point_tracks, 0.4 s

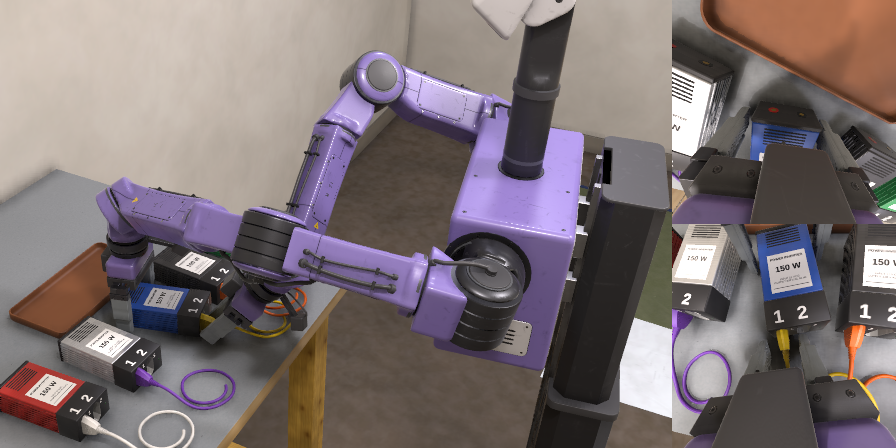R -208 173 1439, -66 56 49, 16 -54 83, 42. L -352 144 1474, -4 84 54, 16 -53 83, 94. Camera 964, 4 -84 -55
0: (257.3, 287.5, 1.379)
1: (208.9, 335.8, 1.413)
2: (219.0, 312.7, 1.464)
10: (128.4, 249.2, 1.409)
11: (146.2, 285.9, 1.521)
12: (122.6, 325.7, 1.427)

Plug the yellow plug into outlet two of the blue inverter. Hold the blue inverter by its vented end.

0: (257.7, 287.9, 1.380)
1: (209.5, 334.3, 1.417)
2: (218.3, 314.3, 1.461)
10: (128.5, 249.2, 1.409)
11: (146.2, 285.9, 1.522)
12: (122.6, 325.7, 1.427)
